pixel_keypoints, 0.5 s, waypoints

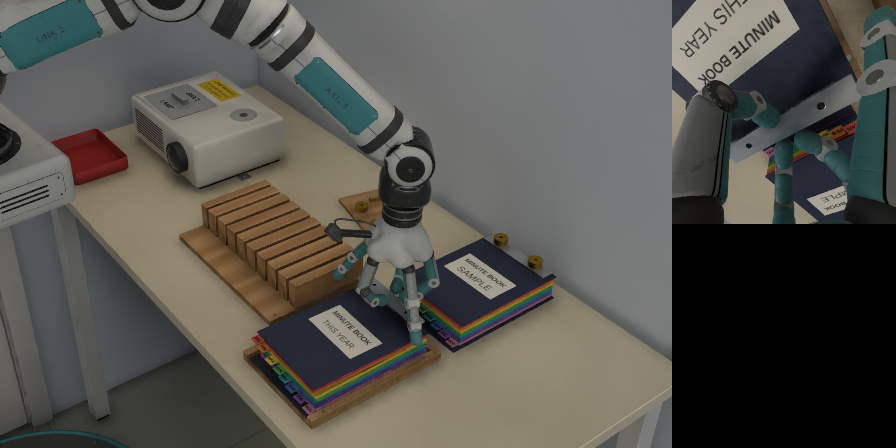R 87 117 1472, -6 84 53, 81 -27 52, 21, tips 0 -19 133, 97 -32 142, 10 14 132, -11 14 132, -97 -31 142. Base. Camera 1756, 1 -82 -57

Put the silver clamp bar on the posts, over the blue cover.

R564520508548622507561615502t500506496i500500500m501495498r499495498l498499498 B500500500
